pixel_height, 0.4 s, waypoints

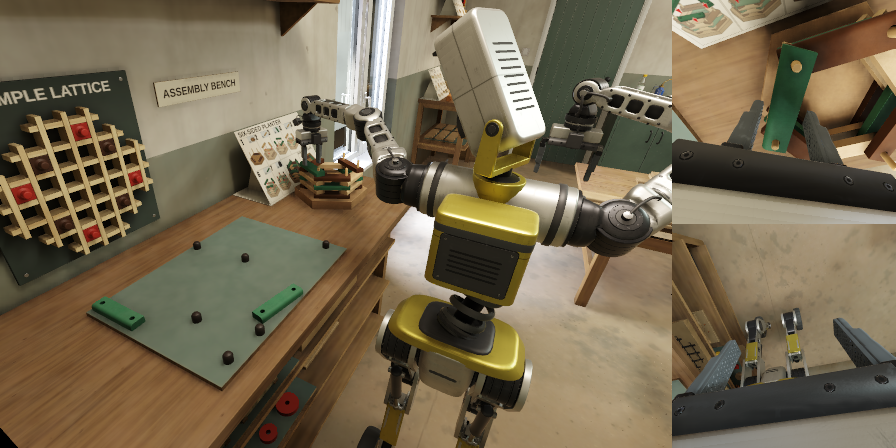R 627 337 920, 0 100 0, 89 0 -47, 110. L -78 468 1310, 0 100 0, 85 0 53, 48. Base. Camera 632, 2 49 87, 100 -3 0

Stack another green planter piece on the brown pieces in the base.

R560171295 L307162188500479500500 B500500500
